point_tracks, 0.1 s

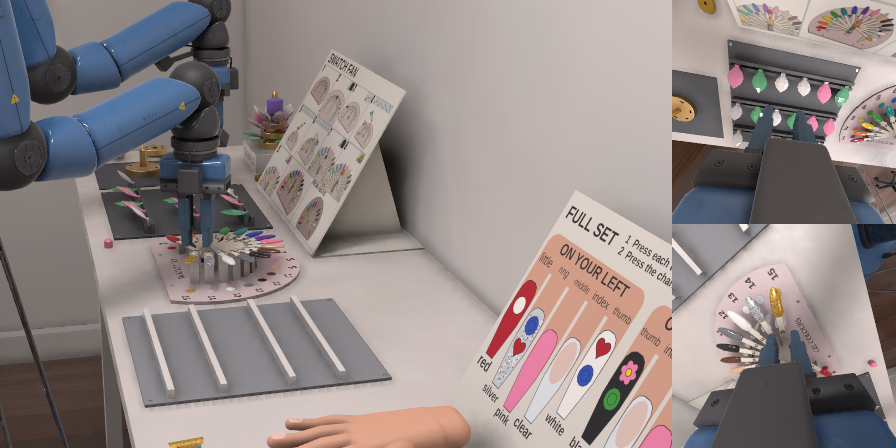R -205 19 1660, -2 95 30, -99 -5 10, 20. L -221 -164 2008, -1 95 30, 27 29 -92, 31. Base. Camera 594, 1 -95 -31
0: (194.5, 157.0, 1.624)
1: (209.6, 236.3, 1.658)
2: (183.2, 235.0, 1.662)
10: (210.2, 64.6, 1.972)
11: (214.4, 134.4, 1.984)
12: (209.6, 128.2, 2.031)
base: (0.000, 0.000, 0.000)

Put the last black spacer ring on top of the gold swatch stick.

0: (195.5, 141.9, 1.615)
1: (210.6, 221.9, 1.649)
2: (184.1, 220.7, 1.653)
10: (210.1, 64.6, 1.972)
11: (214.3, 134.4, 1.984)
12: (209.5, 128.2, 2.031)
